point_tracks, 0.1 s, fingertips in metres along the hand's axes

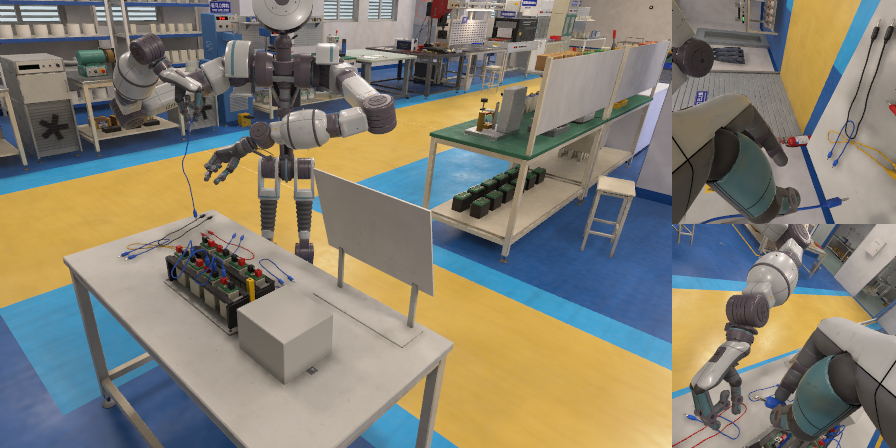R -502 -377 1630, 0 90 44, 99 6 -13, 1, tips 21 39 153, 25 66 155, 9 56 78. L -467 -172 1761, -47 83 -30, 82 28 -50, 17, tips 21 -32 153, 23 -84 155, 9 -54 93. Base. Camera 920, 3 -90 -44
0: (186.9, 80.0, 1.577)
1: (188.7, 115.3, 1.631)
2: (194.5, 115.5, 1.628)
3 thumb: (0.021, 0.039, 0.153)
4 index: (0.025, 0.066, 0.155)
5 middle: (0.009, 0.056, 0.078)
10: (228.7, 152.6, 1.796)
11: (215.0, 178.7, 1.751)
12: (208.3, 176.4, 1.770)
13 thumb: (0.021, -0.032, 0.153)
14 index: (0.023, -0.084, 0.155)
15 middle: (0.009, -0.054, 0.093)
base: (0.000, 0.000, 0.000)

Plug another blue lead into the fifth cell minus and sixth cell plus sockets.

0: (186.9, 80.0, 1.577)
1: (188.9, 115.3, 1.631)
2: (194.3, 115.5, 1.628)
3 thumb: (0.023, 0.053, 0.150)
4 index: (0.027, 0.053, 0.150)
10: (228.7, 152.6, 1.796)
11: (215.0, 178.7, 1.751)
12: (208.2, 176.3, 1.770)
14 index: (0.022, -0.085, 0.155)
15 middle: (0.009, -0.054, 0.092)
